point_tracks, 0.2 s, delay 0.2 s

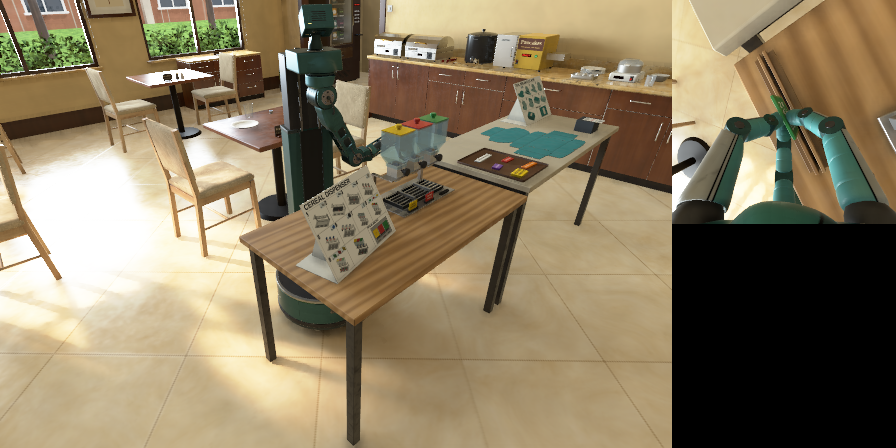R 404 -366 2192, 37 60 71, -21 80 -56, 0, tips 0 -6 151, 10 6 152, -6 3 152. Base. Camera 1613, -2 -86 -51
0: (402.2, 141.1, 2.107)
1: (407.8, 155.9, 2.197)
2: (407.4, 158.5, 2.186)
3: (0.000, -0.006, 0.151)
4: (0.010, 0.006, 0.152)
5: (-0.006, 0.003, 0.152)
base: (0.000, 0.000, 0.000)

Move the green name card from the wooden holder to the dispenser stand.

0: (393.8, 139.2, 2.060)
1: (400.1, 152.9, 2.158)
2: (399.2, 158.5, 2.133)
3: (0.000, 0.014, 0.138)
4: (-0.019, -0.012, 0.129)
5: (0.021, -0.012, 0.128)
